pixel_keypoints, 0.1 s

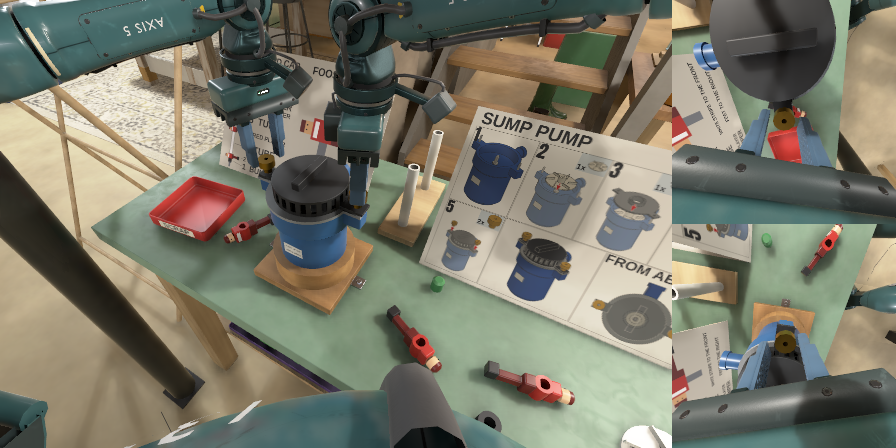R 33 -54 463, 0 69 72, -14 71 -69, 36. L -112 -112 523, 0 70 71, -77 45 -45, 36. Base. Head 11 46. Camera 523, 0 -70 -72

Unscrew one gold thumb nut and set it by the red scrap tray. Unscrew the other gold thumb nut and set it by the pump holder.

R526333521526435512517468523 L418290518415409522445395508 B500500500
